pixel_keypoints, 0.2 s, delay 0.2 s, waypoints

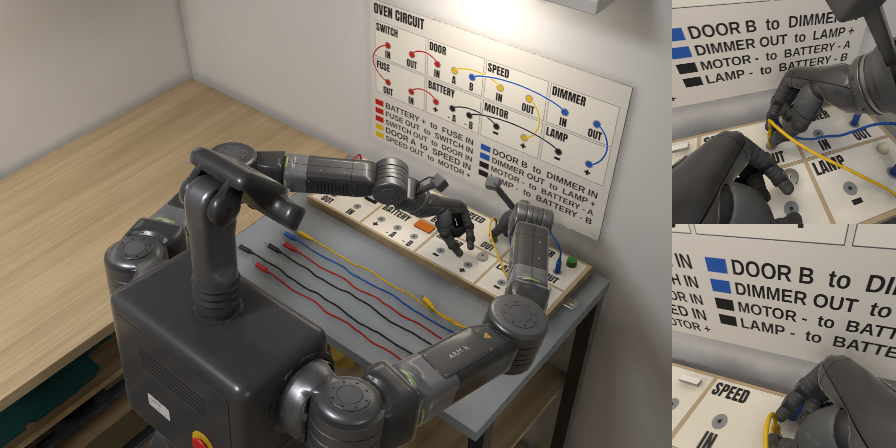R 343 11 1692, -38 39 84, 67 -51 54, 4, tips 15 33 124, 16 60 126, 7 44 74, -9 40 63, -21 38 58. L 260 47 1632, 39 90 20, -67 43 -61, 8, tips 14 -31 124, 17 -63 126, 7 -44 74, -10 -39 65, -22 -40 58. Base. Camera 1186, -5 -76 -65

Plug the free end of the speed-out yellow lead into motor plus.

R696471495659511494666500497t500500500i500501500m500500500r500500502l500500501 L610457470617540488624532485t500499501i498501499m500500500r500500499l501501502 B500500500
